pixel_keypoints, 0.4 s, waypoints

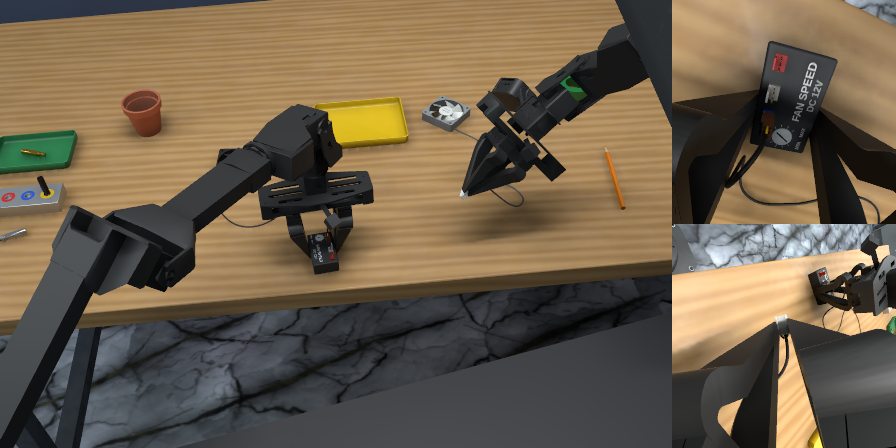R 179 -51 967, -69 67 28, -70 -52 -49, 7. L -20 32 1022, 7 76 65, -98 16 -8, 34. Camera 1567, -5 -69 -72

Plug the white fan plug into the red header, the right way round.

R688323500627430492622425488 L485434496481543493509527501
